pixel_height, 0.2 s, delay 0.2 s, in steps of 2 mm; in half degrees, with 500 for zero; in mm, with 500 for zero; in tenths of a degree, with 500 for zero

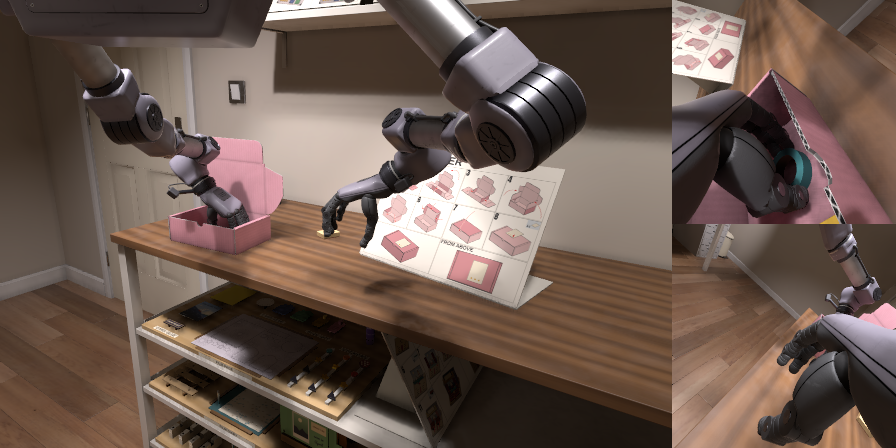R 26 281 854, -19 98 7, -91 -20 35, 59, tips 15 10 124, 24 84 125, 5 84 125, -14 84 122, -36 84 109. L -286 397 1167, 9 98 17, -90 0 44, 39, tips 16 -16 125, 22 -68 126, 5 -71 125, -12 -63 122, -36 -87 110. Base. Camera 1217, 1 29 96, 100 -2 0

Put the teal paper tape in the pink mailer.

R339226460496521495503t500499500i500501500m500501500r500501500l500501500 L227237410500500500503t499502500i500498500m500498500r500499500l499499500 B500500500
